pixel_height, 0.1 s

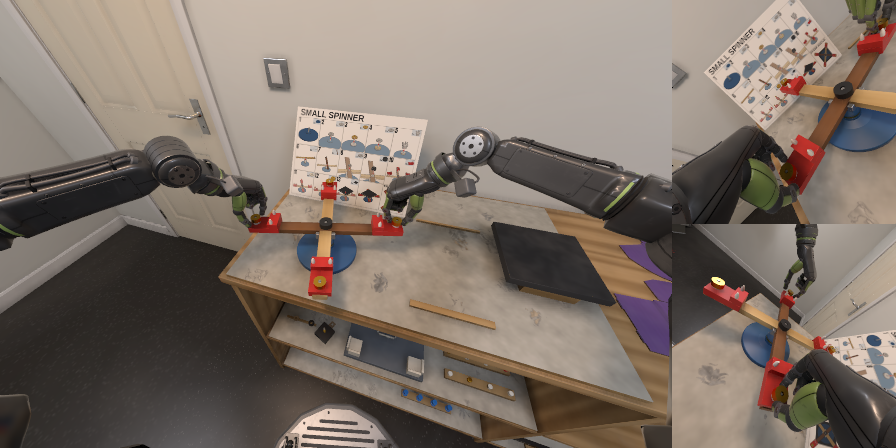R 154 378 410, 0 100 0, -96 0 30, 7, tips 15 32 124, 15 65 125, 6 43 71, -10 41 63, -21 39 57. L -204 376 421, 0 100 0, -47 0 -89, 20, tips 15 -22 125, 15 -71 126, 6 -44 72, -10 -41 65, -21 -39 59. Base. Head 3 44. Camera 512, 0 69 72, 100 0 0

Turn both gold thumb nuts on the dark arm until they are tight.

R397219135500541500493t502515495i502484495m500500497r500500498l500500499 L254215136500463500501t500500500i500500500m500500501r500501501l500500501 B500500500
